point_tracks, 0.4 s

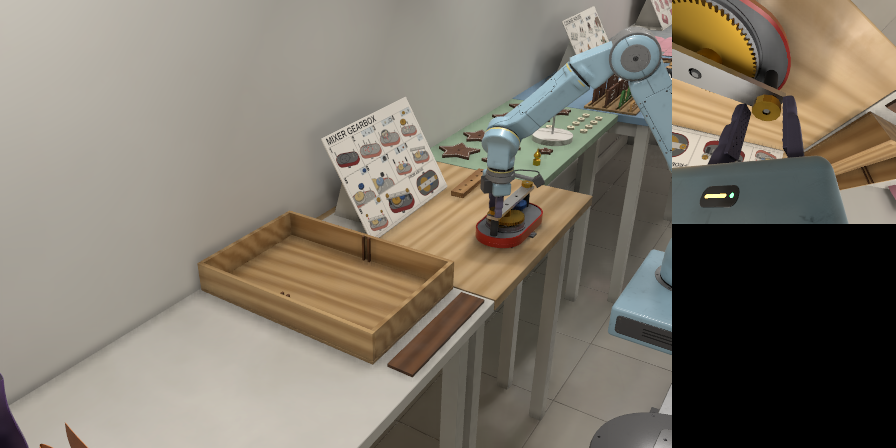R 400 -30 1667, 5 89 46, 8 45 -89, 40. Base. Camera 1702, -4 -89 -46
0: (499.8, 165.8, 1.612)
1: (493.2, 205.6, 1.693)
2: (500.3, 216.1, 1.640)
base: (0.000, 0.000, 0.000)

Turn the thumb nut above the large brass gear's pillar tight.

0: (504.7, 164.5, 1.619)
1: (490.1, 206.7, 1.690)
2: (513.0, 211.8, 1.658)
